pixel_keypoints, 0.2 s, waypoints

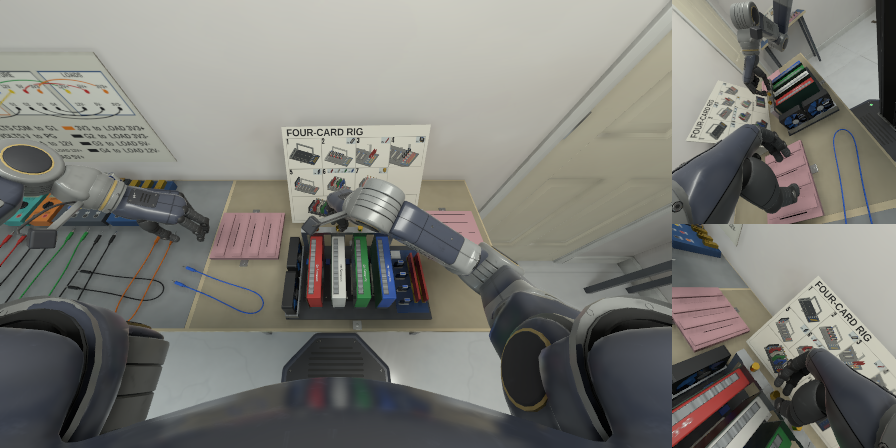R 7 1 572, 0 54 84, -36 -78 50, 9, tips 12 35 124, 25 62 126, 6 57 124, -11 43 56, -22 42 51. L -333 27 501, 0 54 84, -98 15 -10, 39, tips 15 -20 124, 23 -73 125, 7 -74 125, -10 -40 66, -21 -39 59. Base. Head 0 57. Camera 645, 0 -54 -84

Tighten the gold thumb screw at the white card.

R501444470505503469497483481t502493500i499506500m500509501r501497504l500498504 L314467500340519501363513499t500500500m500500500r500500500l501499500 B500500500 E499500
